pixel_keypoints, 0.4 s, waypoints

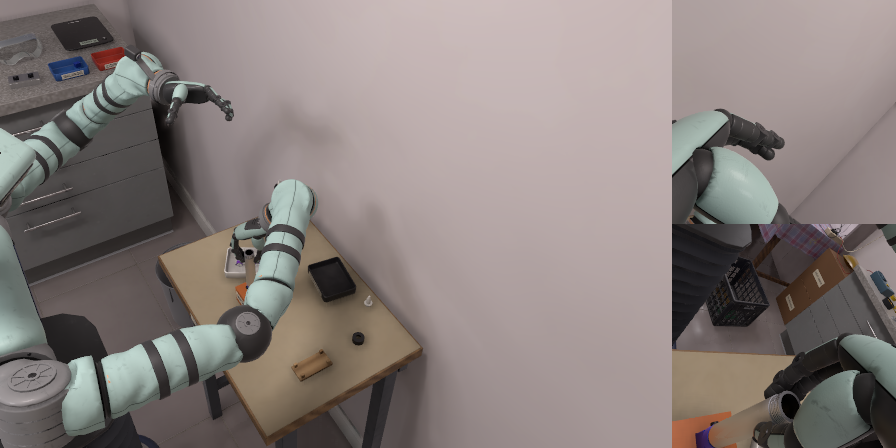R -183 71 1236, -5 72 69, -96 -22 16, 16, tips 12 25 104, 20 53 105, 6 54 105. L -241 -191 1023, 26 71 -65, -97 17 -20, 81, tips 13 10 103, 18 -89 104, 3 -89 105. Base. Camera 1905, 5 -72 -70

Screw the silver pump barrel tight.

R410488499414554496412545502t502513497i499493498m499494498 L357281499334344499392333499 B500500500
